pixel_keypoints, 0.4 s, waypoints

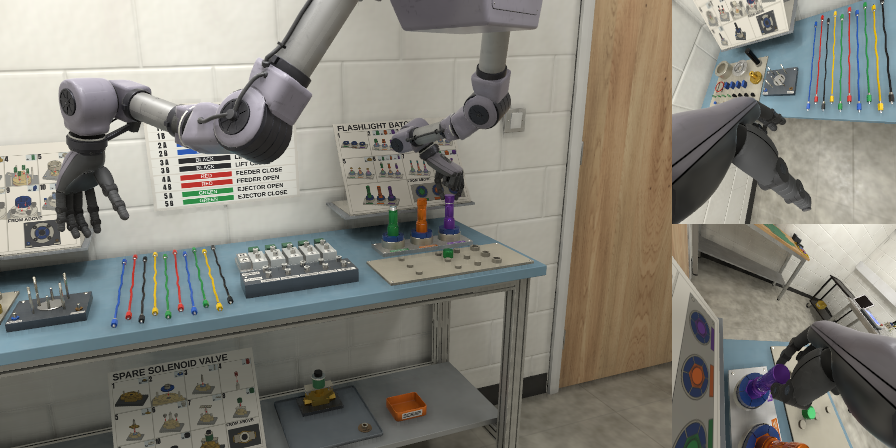R 348 -85 1668, 3 95 30, 93 8 -35, 13, tips 15 28 124, 22 66 125, 5 45 63, -12 43 56, -28 40 51. L -423 -4 1002, 35 94 8, 76 -23 -60, 96, tips 15 12 123, 26 -105 124, 5 -106 125, -16 -106 122, -40 -102 103. Base. Camera 1402, -3 -96 -28

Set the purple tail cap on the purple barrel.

R612399500608457500614458499t503509498i499489497m500500500r500500500l500500500 L247404500 B500500500
